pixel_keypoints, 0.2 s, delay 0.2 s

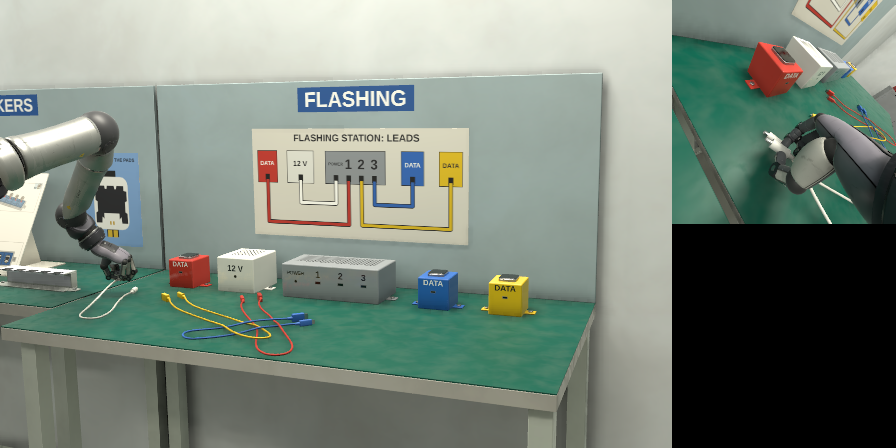R -519 141 1945, -1 93 38, 100 3 -6, 0, tips 14 31 89, 15 48 91, 6 37 54, -8 32 49. Base. Camera 452, -2 -99 -15

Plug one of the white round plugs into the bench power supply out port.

R315497475310564479317566478t503520485i505480485m500500500r500500500 B500500500
